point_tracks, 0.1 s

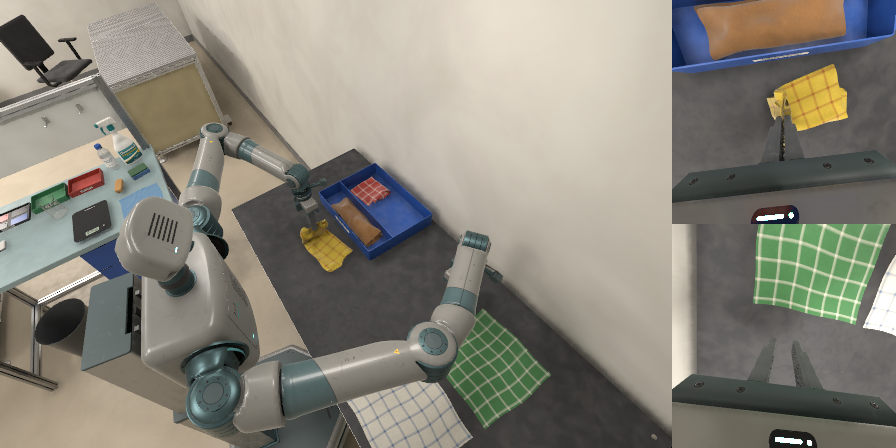R 391 229 1120, 8 66 75, -82 47 -33, 30. L -89 10 1390, 18 68 71, 49 57 -66, 3. Base. Camera 1150, -13 -63 -77
0: (462.9, 273.2, 1.031)
1: (461.1, 289.6, 1.128)
2: (450.2, 297.8, 1.112)
10: (305.6, 204.0, 1.304)
11: (314.1, 227.0, 1.382)
12: (311.5, 223.7, 1.397)
base: (0.000, 0.000, 0.000)

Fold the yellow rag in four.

0: (462.8, 273.2, 1.031)
1: (461.0, 289.6, 1.128)
2: (450.1, 297.8, 1.112)
10: (310.9, 209.8, 1.282)
11: (318.7, 232.3, 1.363)
12: (316.4, 229.2, 1.376)
